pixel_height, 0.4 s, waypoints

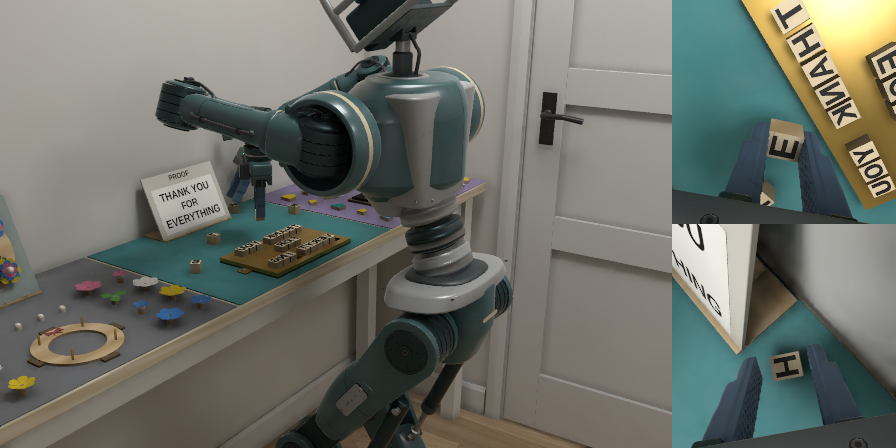R -261 562 1944, -44 87 -21, -43 0 90, 36. L -174 534 1724, -1 100 0, 20 0 -98, 23. Base. Camera 609, 0 31 95, 100 0 0

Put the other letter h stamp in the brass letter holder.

R233194047 L285209078500596500490 B500500500
